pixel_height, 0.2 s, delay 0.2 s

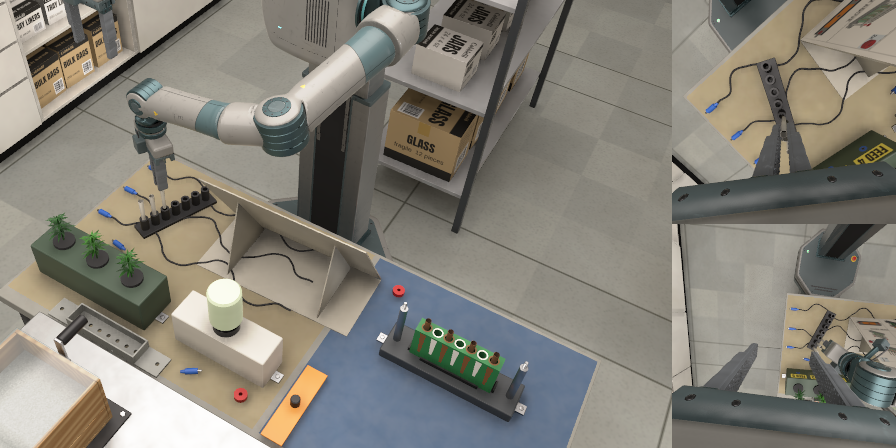R -476 976 1393, 0 100 0, 84 0 -54, 90. L -338 1270 1254, 1 100 0, 52 0 -86, 12. Base. Camera 1414, 5 74 67, 100 -7 0

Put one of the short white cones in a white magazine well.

R094043438 L165189204500517500498 B500500500
